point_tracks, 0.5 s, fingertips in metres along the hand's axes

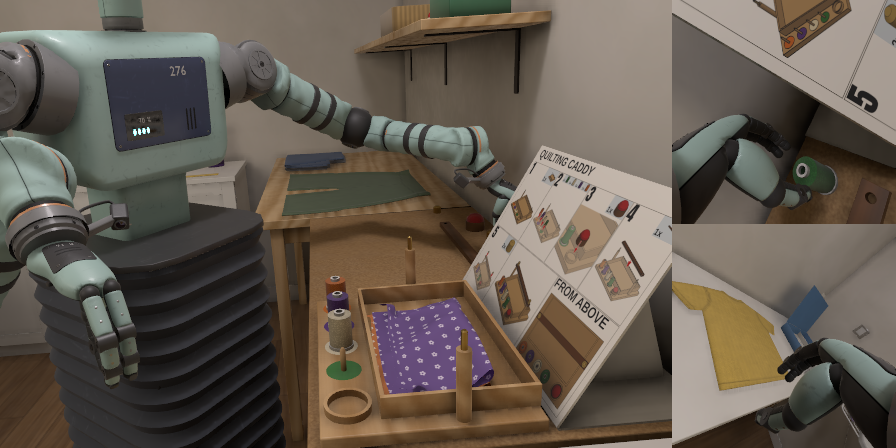R -190 119 446, 23 97 8, 60 -8 -80, 45, tips 13 10 105, 18 68 105, 3 68 105. L 357 22 1044, 7 96 29, -92 -5 38, 46, tips 12 -10 104, 18 -68 106, 3 -68 105. Base. Camera 424, -7 -96 -29
0: (74.6, 226.0, 0.437)
1: (102.6, 357.6, 0.472)
2: (122.5, 368.1, 0.420)
3 thumb: (0.013, 0.010, 0.105)
4 index: (0.018, 0.068, 0.105)
5 middle: (0.003, 0.068, 0.105)
10: (516.1, 175.0, 1.009)
11: (497.0, 233.2, 1.056)
12: (531.7, 235.0, 1.031)
13 thumb: (0.012, -0.010, 0.104)
14 index: (0.018, -0.068, 0.106)
15 middle: (0.003, -0.068, 0.105)
base: (0.000, 0.000, 0.000)

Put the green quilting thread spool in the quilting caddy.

0: (74.5, 226.0, 0.437)
1: (102.6, 357.6, 0.472)
2: (122.4, 368.0, 0.420)
10: (515.9, 195.6, 1.019)
11: (497.0, 252.4, 1.066)
12: (531.3, 254.6, 1.041)
13 thumb: (0.013, -0.010, 0.104)
